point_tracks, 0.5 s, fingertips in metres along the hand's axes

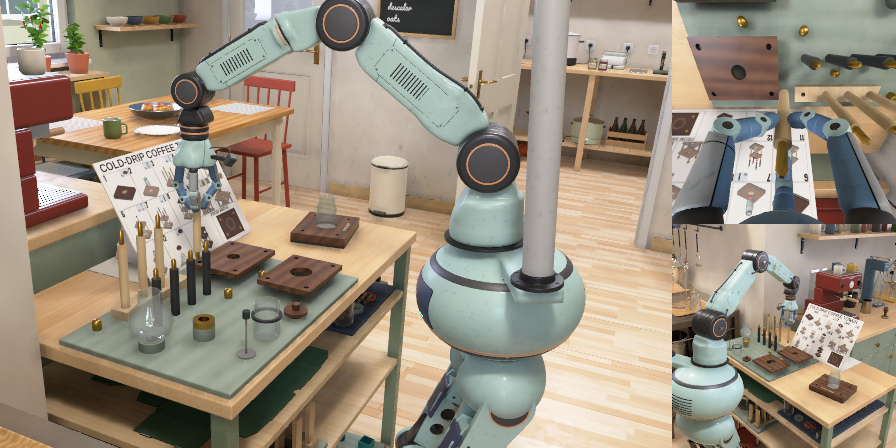R -306 -42 1477, -5 94 33, -82 15 -55, 11, tips 0 -14 144, 11 6 144, -12 7 144. Base. Camera 657, 4 -94 -33
0: (194.0, 150.4, 1.437)
1: (201.8, 203.0, 1.486)
2: (188.5, 205.0, 1.469)
3 thumb: (0.000, -0.014, 0.144)
4 index: (0.011, 0.006, 0.144)
5 middle: (-0.012, 0.007, 0.144)
base: (0.000, 0.000, 0.000)

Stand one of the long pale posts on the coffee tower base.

0: (241.8, 141.8, 1.513)
1: (249.0, 192.3, 1.560)
2: (235.4, 193.7, 1.546)
3 thumb: (0.000, 0.007, 0.131)
4 index: (-0.016, -0.009, 0.123)
5 middle: (0.016, -0.009, 0.122)
